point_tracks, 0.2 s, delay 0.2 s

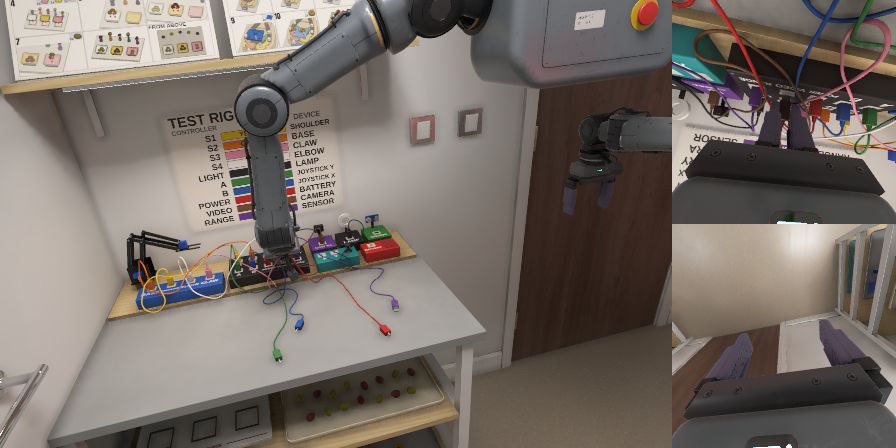R 677 -49 1080, 10 90 41, -98 17 -13, 94. L -158 88 1175, -10 26 96, -97 18 -15, 15. Base. Camera 1431, -10 -90 -41
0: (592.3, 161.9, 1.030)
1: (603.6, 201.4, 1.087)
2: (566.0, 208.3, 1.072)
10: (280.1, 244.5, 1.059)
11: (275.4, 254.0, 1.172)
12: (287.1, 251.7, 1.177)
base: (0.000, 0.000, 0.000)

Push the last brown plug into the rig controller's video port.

0: (592.3, 162.0, 1.030)
1: (603.6, 201.5, 1.087)
2: (566.1, 208.4, 1.072)
10: (279.5, 243.8, 1.063)
11: (277.4, 252.9, 1.177)
12: (284.1, 251.6, 1.180)
